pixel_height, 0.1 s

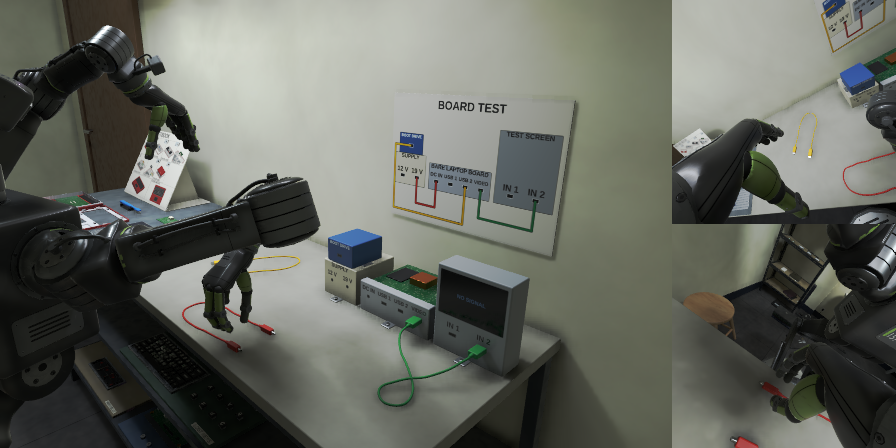R -197 463 818, 10 99 -8, -66 1 -75, 25, tips 15 26 125, 24 67 126, 6 67 126, -10 40 67, -22 39 59. L -344 163 1003, 0 100 0, -53 0 -85, 96, tips 15 12 123, 21 -106 124, 4 -106 125, -13 -107 122, -28 -104 102. Base. Camera 521, 0 31 95, 100 0 0

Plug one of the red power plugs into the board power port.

R232328042501499501499t500500500i500499500m500500500r500499499l500500500 L172149358 B500500500
